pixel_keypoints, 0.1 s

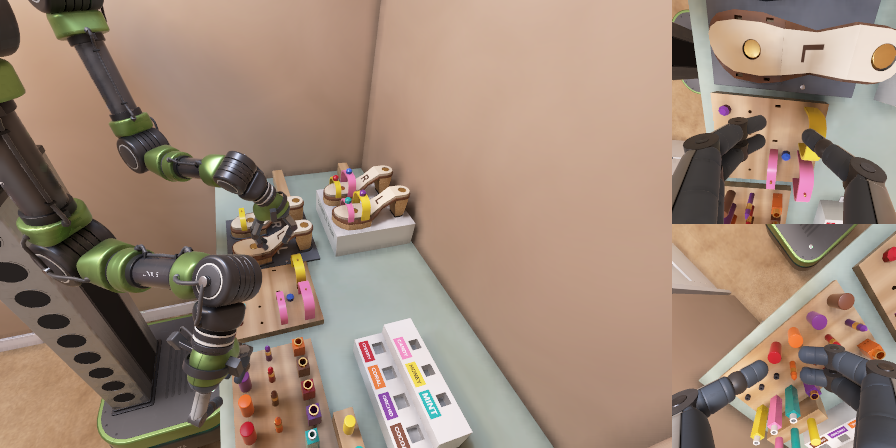R -193 293 555, -6 76 65, 32 -60 73, 28, tips 0 -24 129, 12 22 130, -12 22 131. L -167 46 866, -5 76 64, 95 -16 26, 38, tips 0 28 145, 12 -27 146, -12 -27 147. Base. Camera 1539, 5 -76 -64

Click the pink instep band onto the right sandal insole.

R377697500t500500500i500500500m500500500 L450495441462546445443551447t500500500i500500500m500500500 B500500500
